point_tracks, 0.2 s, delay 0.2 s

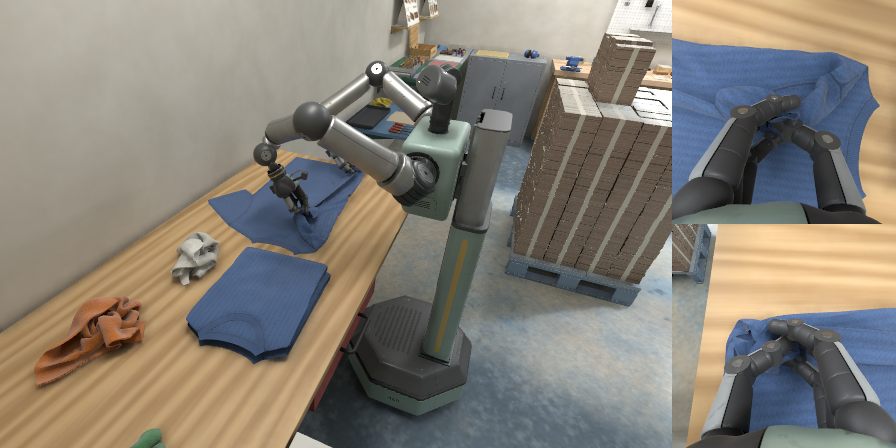R 75 -243 1691, 61 79 13, -37 42 -83, 0, tips 0 1 140, 23 -7 140, 0 17 149, -23 -3 142. L -119 -40 1344, 48 80 36, -27 53 -81, 0, tips 0 -6 139, 23 8 140, 0 -19 150, -23 6 142. Base. Camera 1635, 3 -83 -55
0: (335.4, 145.2, 1.676)
1: (352.8, 166.8, 1.699)
2: (351.3, 168.2, 1.682)
3: (0.000, 0.001, 0.140)
4: (0.023, -0.007, 0.140)
5: (0.000, 0.017, 0.149)
6: (-0.023, -0.003, 0.142)
10: (282.5, 182.6, 1.300)
11: (299.7, 213.0, 1.335)
12: (301.7, 210.1, 1.352)
13: (0.000, -0.006, 0.139)
14: (0.023, 0.008, 0.140)
15: (0.000, -0.019, 0.150)
16: (-0.023, 0.006, 0.142)
base: (0.000, 0.000, 0.000)

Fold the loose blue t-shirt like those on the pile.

0: (335.1, 145.7, 1.677)
1: (352.6, 167.1, 1.700)
2: (351.1, 168.5, 1.684)
3: (0.000, 0.019, 0.127)
4: (0.023, -0.008, 0.140)
5: (0.000, -0.009, 0.138)
6: (-0.023, -0.009, 0.139)
10: (281.9, 183.3, 1.302)
11: (299.2, 213.6, 1.337)
12: (301.2, 210.7, 1.353)
13: (0.000, -0.021, 0.128)
14: (0.023, 0.010, 0.140)
15: (0.000, 0.012, 0.137)
16: (-0.023, 0.010, 0.139)
